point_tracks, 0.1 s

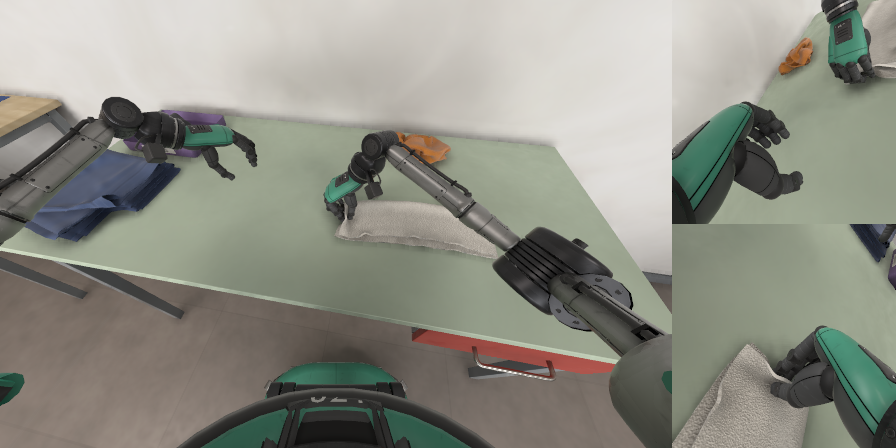R 23 -22 606, 19 60 78, -98 7 19, 4, tips 15 34 126, 22 52 126, 4 55 126, -12 57 121, -28 56 109. L -235 -138 555, 21 47 86, -79 59 -14, 47, tips 15 -16 124, 21 -78 126, 4 -78 125, -12 -79 121, -28 -80 109. Base. Head 0 46. Camera 1288, 0 -60 -80
0: (334.9, 182.2, 0.513)
1: (348.0, 214.7, 0.604)
2: (339.1, 215.4, 0.609)
3: (0.015, 0.034, 0.126)
4: (0.022, 0.052, 0.126)
5: (0.004, 0.055, 0.126)
6: (-0.012, 0.057, 0.121)
7: (-0.028, 0.056, 0.109)
10: (206.4, 126.2, 0.452)
11: (228.7, 174.7, 0.550)
12: (251.6, 159.6, 0.559)
13: (0.015, -0.016, 0.124)
14: (0.021, -0.078, 0.126)
15: (0.004, -0.078, 0.125)
16: (-0.012, -0.079, 0.121)
17: (-0.028, -0.080, 0.109)
base: (0.000, 0.000, 0.000)
head: (0.000, 0.798)

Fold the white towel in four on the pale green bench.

0: (334.5, 183.3, 0.517)
1: (348.9, 215.4, 0.607)
2: (341.7, 216.1, 0.611)
3: (0.015, 0.036, 0.124)
4: (0.022, 0.049, 0.125)
5: (0.004, 0.048, 0.125)
6: (-0.012, 0.052, 0.121)
7: (-0.028, 0.051, 0.109)
10: (206.8, 126.2, 0.453)
11: (229.0, 174.6, 0.551)
12: (251.9, 159.6, 0.560)
